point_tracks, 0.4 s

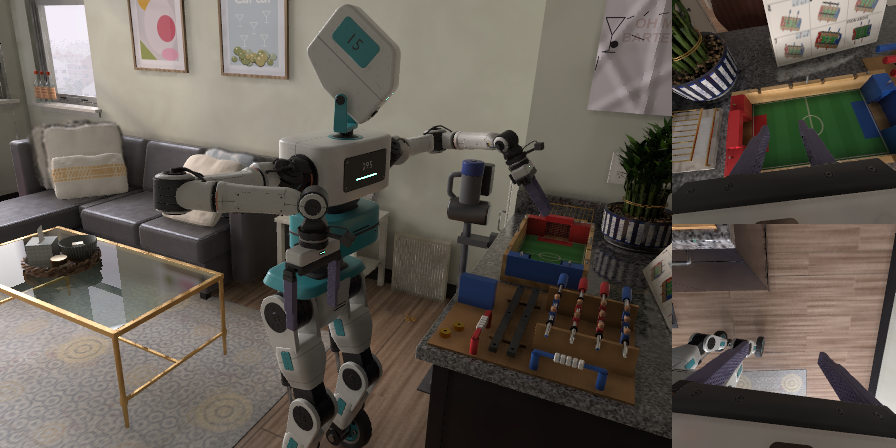R -52 199 1157, -2 94 34, -62 25 -74, 128. L 685 -46 1670, 51 86 1, -47 29 -84, 54. Base. Camera 655, 2 -94 -34
0: (312.5, 262.3, 1.116)
1: (332.6, 299.2, 1.212)
2: (289.4, 324.0, 1.102)
10: (526.7, 177.1, 1.669)
11: (544.0, 211.8, 1.639)
12: (546.8, 205.8, 1.701)
base: (0.000, 0.000, 0.000)

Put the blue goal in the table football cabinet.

10: (512.1, 183.5, 1.600)
11: (531.8, 218.9, 1.565)
12: (535.5, 212.5, 1.627)
